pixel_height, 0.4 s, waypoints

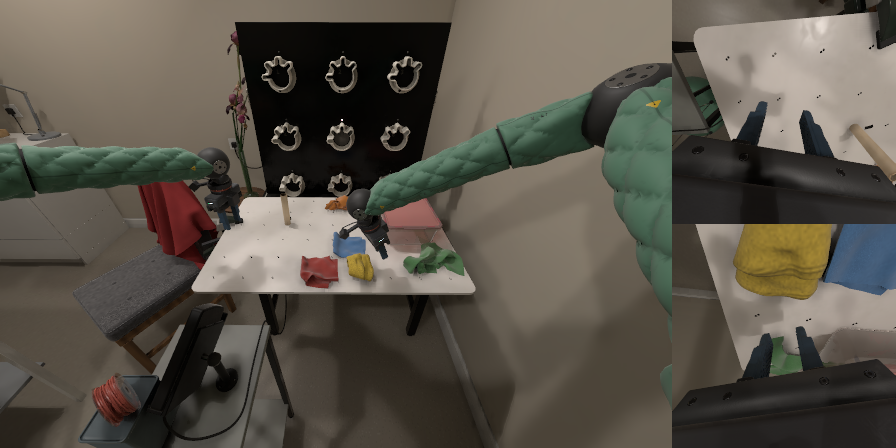R 150 553 590, 37 93 8, -34 6 94, 32. L -352 486 665, 0 100 0, 30 0 95, 44. Base. Head 2 36. Camera 636, 0 60 80, 100 0 0

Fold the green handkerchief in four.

R403249089505540505500 L231221150 B500500500 E500500
